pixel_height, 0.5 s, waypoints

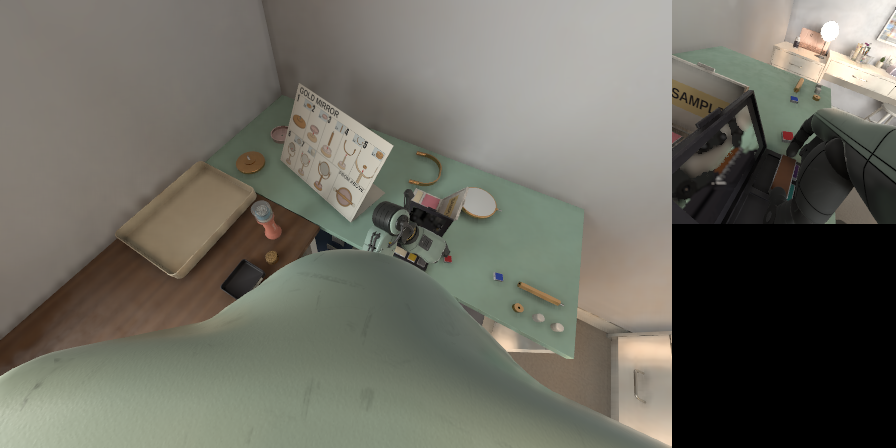R 285 690 290, 16 95 27, 86 0 -51, 31, tips 21 22 132, 21 91 133, 8 54 76, -13 51 67. Base. Camera 719, 0 88 48, 100 0 0

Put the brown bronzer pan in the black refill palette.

R424242023501500499485t500507498i501492498m500500500r500500500 B500500500
